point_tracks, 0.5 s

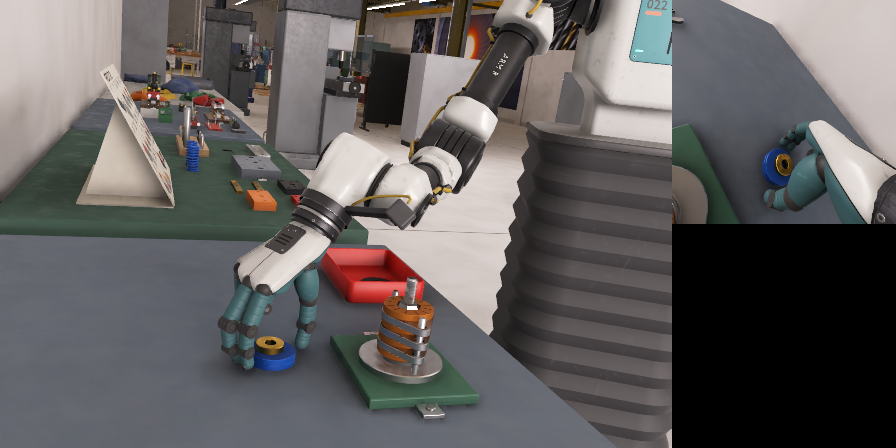R -71 137 710, -12 96 25, -73 9 -68, 68, tips 15 5 124, 24 88 125, 7 88 126, -10 40 66, -21 39 59. Base. Camera 333, 11 -96 -25
0: (282.6, 243.1, 0.680)
1: (301.7, 336.4, 0.740)
2: (239.8, 353.5, 0.680)
3: (0.015, 0.005, 0.124)
4: (0.024, 0.088, 0.125)
5: (0.007, 0.088, 0.126)
6: (-0.010, 0.040, 0.066)
7: (-0.021, 0.039, 0.059)
base: (0.000, 0.000, 0.000)

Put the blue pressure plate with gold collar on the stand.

0: (282.3, 244.5, 0.680)
1: (298.1, 338.6, 0.737)
2: (243.3, 353.7, 0.684)
3: (0.015, 0.010, 0.124)
4: (0.024, 0.083, 0.125)
5: (0.006, 0.083, 0.126)
